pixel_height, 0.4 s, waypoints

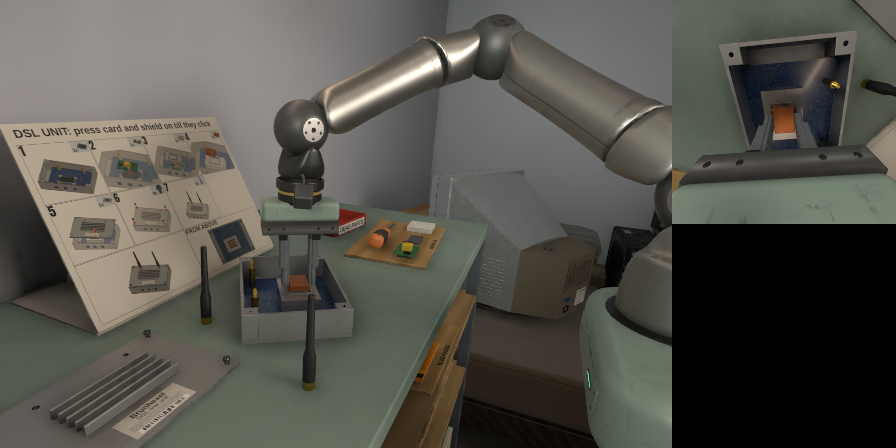R -46 270 643, 0 100 0, -98 0 -21, 29. Base. Camera 322, 1 28 96, 100 -4 0

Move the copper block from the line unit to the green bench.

R327252083500500500471
